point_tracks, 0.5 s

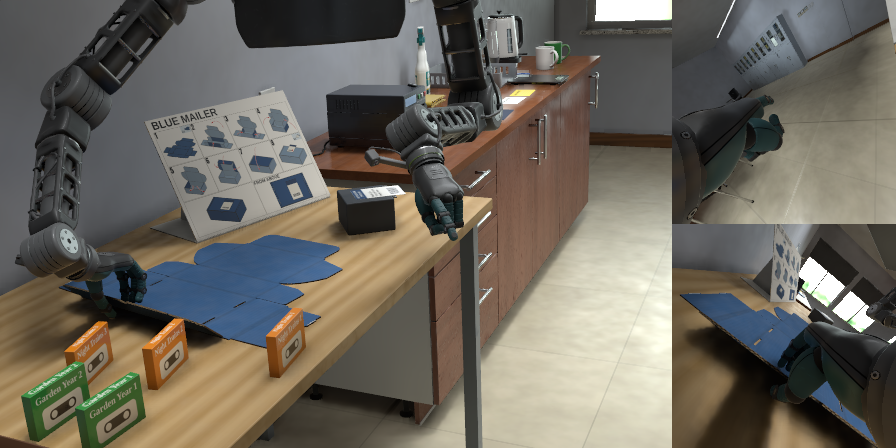R -393 142 1621, 18 82 54, 43 -56 71, 31, tips 15 20 124, 21 64 125, 4 66 125, -13 66 122. L 171 36 1454, 13 99 6, -24 -3 97, 0, tips 26 -84 87, 27 -143 97, 5 -40 64, -10 -37 58. Base. Camera 644, -7 -95 -31
0: (98.2, 247.9, 1.556)
1: (111.0, 309.8, 1.603)
2: (127.8, 292.6, 1.639)
3: (0.015, 0.020, 0.124)
4: (0.021, 0.064, 0.125)
5: (0.004, 0.066, 0.125)
6: (-0.013, 0.066, 0.122)
10: (430.0, 172.4, 1.447)
11: (437.1, 244.9, 1.464)
12: (441.5, 245.6, 1.444)
13: (0.026, -0.084, 0.087)
14: (0.027, -0.143, 0.097)
15: (0.005, -0.040, 0.064)
16: (-0.010, -0.037, 0.058)
base: (0.000, 0.000, 0.000)

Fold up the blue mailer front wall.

0: (100.1, 249.1, 1.561)
1: (114.1, 309.3, 1.611)
2: (128.2, 294.8, 1.641)
3: (0.015, 0.019, 0.124)
4: (0.021, 0.055, 0.125)
5: (0.004, 0.056, 0.125)
6: (-0.013, 0.056, 0.122)
10: (429.5, 172.6, 1.447)
11: (436.7, 245.1, 1.464)
12: (441.0, 245.8, 1.445)
13: (0.026, -0.084, 0.088)
15: (0.005, -0.039, 0.064)
16: (-0.010, -0.037, 0.059)
